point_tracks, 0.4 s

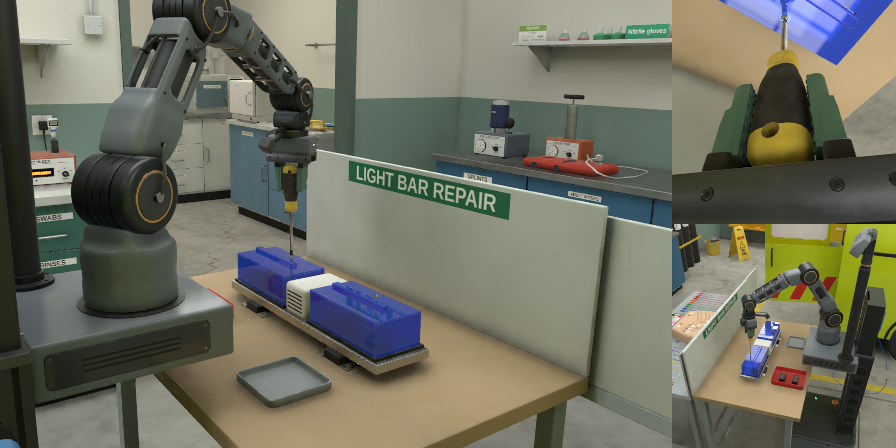R -94 -84 1395, -2 97 24, -97 -7 24, 33. Base. Camera 513, 2 -97 -23
0: (290.6, 126.6, 1.366)
1: (302.5, 184.1, 1.388)
2: (279.0, 182.6, 1.401)
base: (0.000, 0.000, 0.000)

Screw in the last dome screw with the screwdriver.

0: (290.7, 125.2, 1.366)
1: (299.2, 181.9, 1.397)
2: (282.1, 182.0, 1.392)
